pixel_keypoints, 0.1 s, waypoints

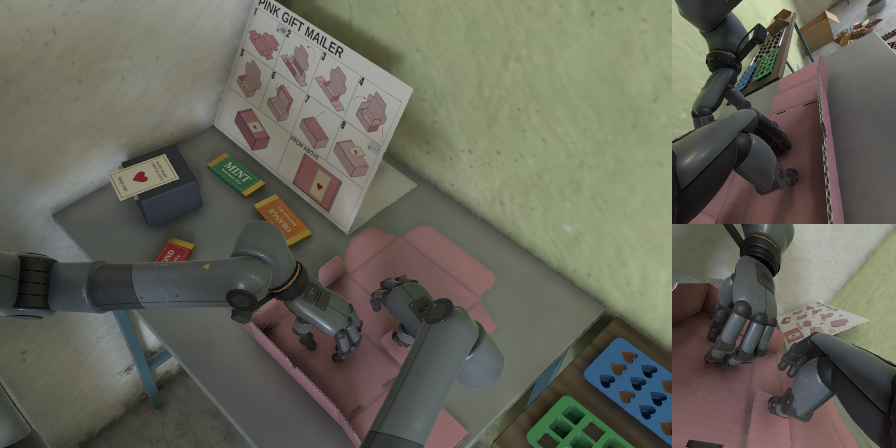R 89 157 1167, -19 33 93, -43 -88 22, 40, tips 17 19 124, 26 76 125, 6 76 125, -15 76 121. L -18 200 1158, 0 65 76, -95 -22 20, 28, tips 17 -24 124, 26 -69 125, 6 -69 124, -15 -70 121. Base. Camera 1024, 0 -66 -75

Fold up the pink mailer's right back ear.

R575618504563670503546616504t500499500i500500500m500500500r500500500 L488633517471686516504700515t499499500i502482501m500500500r499499500 B500500500
